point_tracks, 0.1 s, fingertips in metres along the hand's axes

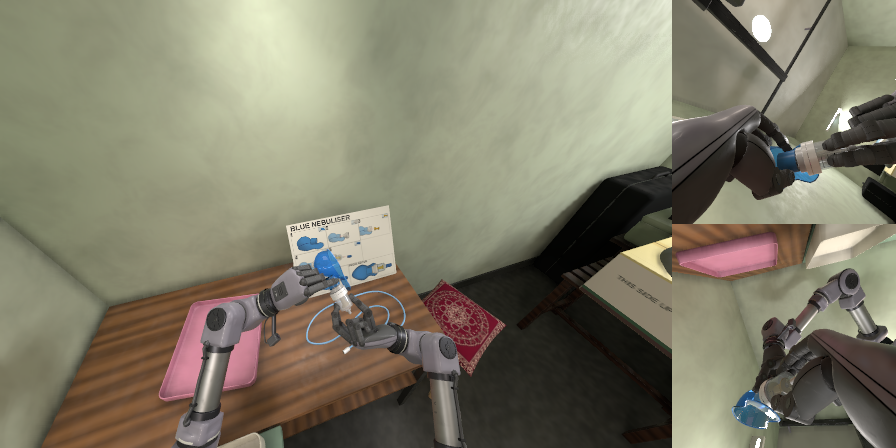R 22 198 556, -52 -86 4, -83 48 -29, 27, tips 13 26 124, 22 66 125, 5 69 125, -12 43 56, -28 40 51. L -15 142 552, 84 -18 51, -35 54 77, 10, tips 11 -29 123, 22 -62 125, 5 -45 63, -12 -43 55, -28 -41 51. Base. Head 6 40. Camera 793, 0 -77 -64
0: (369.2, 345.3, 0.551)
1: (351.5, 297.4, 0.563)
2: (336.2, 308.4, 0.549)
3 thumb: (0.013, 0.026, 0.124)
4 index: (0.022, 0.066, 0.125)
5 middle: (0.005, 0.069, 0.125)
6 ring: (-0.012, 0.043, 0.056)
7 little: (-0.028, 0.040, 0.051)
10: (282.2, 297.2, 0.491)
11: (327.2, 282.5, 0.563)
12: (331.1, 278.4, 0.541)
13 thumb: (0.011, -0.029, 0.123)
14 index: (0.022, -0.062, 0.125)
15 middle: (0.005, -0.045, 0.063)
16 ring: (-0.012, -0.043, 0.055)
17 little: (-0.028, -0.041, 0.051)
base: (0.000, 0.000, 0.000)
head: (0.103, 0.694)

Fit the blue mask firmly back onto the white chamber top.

0: (368.1, 343.2, 0.551)
1: (348.0, 297.1, 0.561)
2: (337.6, 304.6, 0.551)
3 thumb: (0.021, 0.069, 0.103)
4 index: (0.020, 0.044, 0.117)
5 middle: (0.005, 0.046, 0.115)
7 little: (-0.027, 0.040, 0.051)
10: (283.2, 299.0, 0.492)
11: (328.6, 283.6, 0.560)
12: (331.3, 280.9, 0.545)
13 thumb: (0.022, -0.070, 0.102)
14 index: (0.019, -0.024, 0.101)
17 little: (-0.028, -0.040, 0.051)
head: (0.101, 0.694)
